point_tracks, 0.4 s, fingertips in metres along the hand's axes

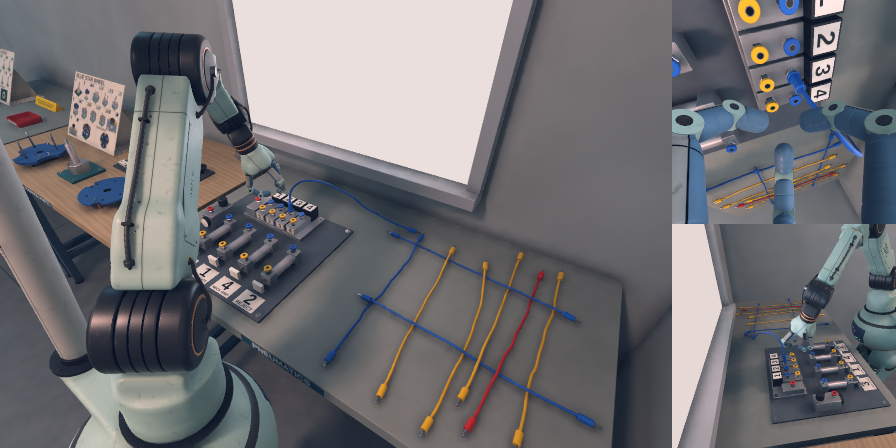R -174 -96 1037, 39 70 60, 88 -48 -1, 30, tips 0 -23 132, 20 12 133, -20 12 133. Base. Camera 693, -1 -80 -60
0: (253.9, 156.7, 0.965)
1: (267.8, 194.3, 1.037)
2: (282.9, 186.1, 1.037)
3 thumb: (0.000, -0.023, 0.132)
4 index: (0.020, 0.012, 0.133)
5 middle: (-0.020, 0.012, 0.133)
base: (0.000, 0.000, 0.000)

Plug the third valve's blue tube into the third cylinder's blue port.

0: (254.4, 152.1, 0.926)
1: (270.0, 192.1, 0.994)
2: (284.0, 181.4, 1.005)
4 index: (0.020, 0.011, 0.133)
